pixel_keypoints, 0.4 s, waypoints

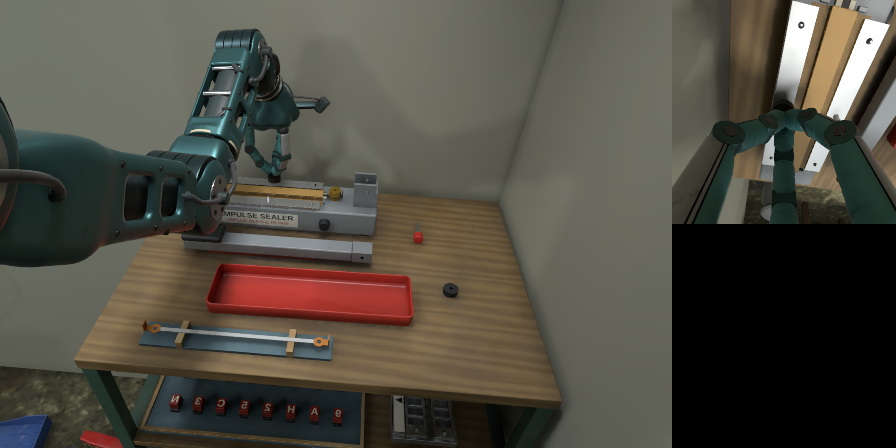R -118 -110 880, -3 78 63, -39 57 -72, 0, tips 0 -6 154, 7 4 153, -7 4 153. Base. Camera 574, 4 -78 -63

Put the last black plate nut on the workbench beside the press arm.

R434323503441407505434416500t500505497i494497497m505497497 B500500500
